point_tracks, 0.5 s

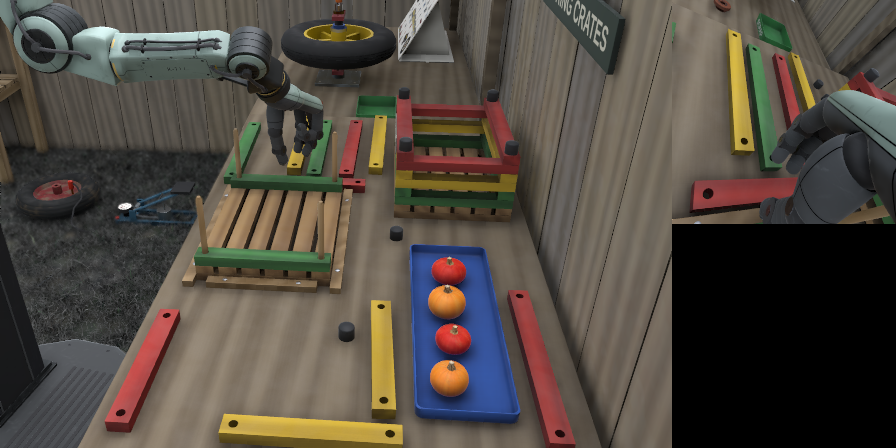R -87 -146 1304, -1 85 52, 61 -41 68, 38, tips 20 27 149, 31 85 150, 8 85 150, -13 48 79. Base. Camera 1483, 0 -86 -52
0: (290.1, 92.7, 1.241)
1: (282.0, 155.0, 1.284)
2: (301.0, 145.3, 1.323)
3: (0.020, 0.027, 0.149)
4: (0.031, 0.085, 0.150)
5: (0.008, 0.085, 0.150)
6: (-0.013, 0.048, 0.079)
base: (0.000, 0.000, 0.000)

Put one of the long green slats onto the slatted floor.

0: (301.8, 85.1, 1.304)
1: (290.9, 143.1, 1.353)
2: (315.6, 137.2, 1.379)
3: (0.019, 0.028, 0.149)
6: (-0.013, 0.048, 0.080)
